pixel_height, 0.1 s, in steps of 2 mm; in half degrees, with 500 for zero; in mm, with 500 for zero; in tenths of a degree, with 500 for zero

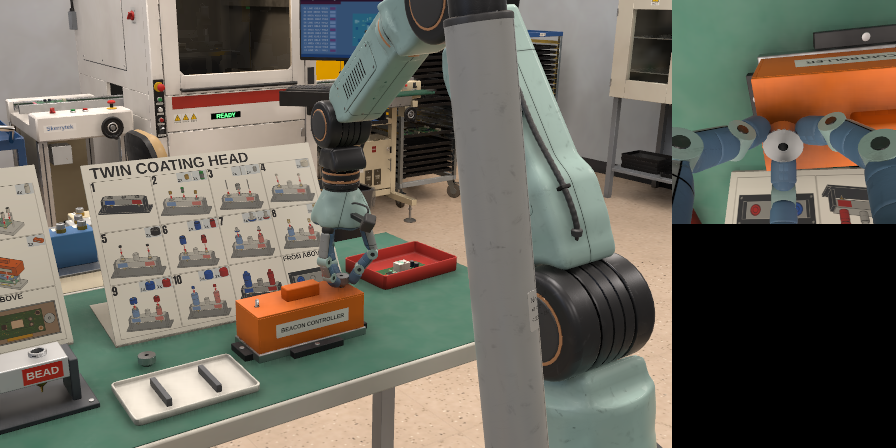R 8 441 1168, 0 100 1, -100 0 5, 20, tips 0 -19 146, 15 8 145, -15 8 145. Base. Camera 1394, 0 29 96, 100 0 0

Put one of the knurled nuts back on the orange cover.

R340275476500560500485t500512495i486492493m514493493 B500500500
